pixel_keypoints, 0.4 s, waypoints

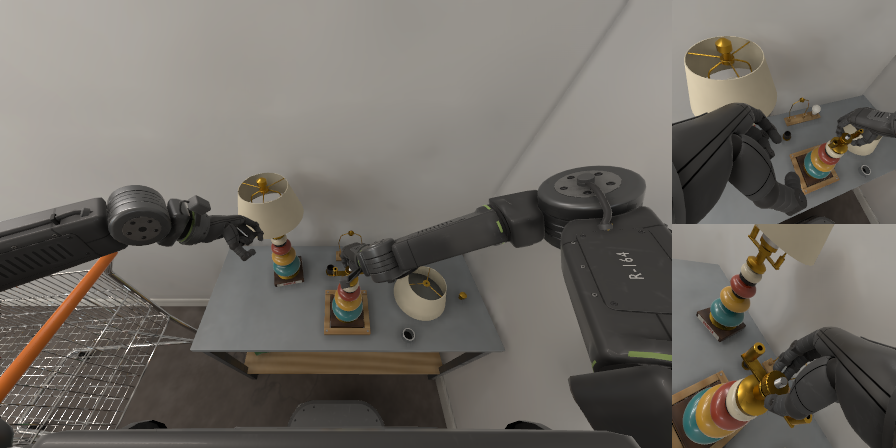R 41 124 617, 0 67 74, -39 -68 62, 24, tips 12 20 105, 20 57 105, 5 57 107, -8 34 56, -18 33 50. L -161 50 472, 64 67 37, -3 50 -86, 23, tips 13 -15 91, 14 -64 91, 5 -37 63, -8 -33 55, -18 -33 50. Base. Head 0 48. Camera 856, 0 -67 -74

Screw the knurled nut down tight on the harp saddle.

R516526504511572510514560495t502515496i499495498m500493496r500500497l500500499 L375474501419545495426524506t500500500i500499501m500500500r500500500l500500500 B500501500
